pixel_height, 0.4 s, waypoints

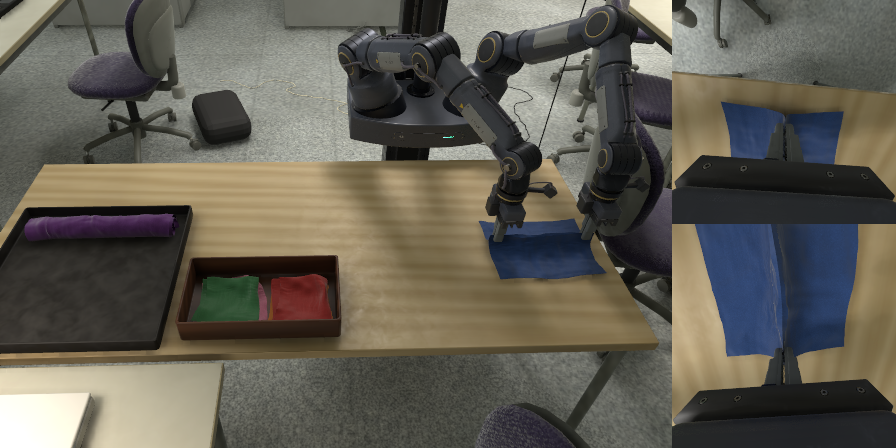R 408 879 937, 0 100 0, 5 0 -100, 2. L 629 880 947, 0 100 0, 4 0 -100, 2. Base. Camera 927, 1 67 74, 100 -1 0

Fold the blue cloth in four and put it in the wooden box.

R501214111500500500498 L592212110500500500498 B500500500
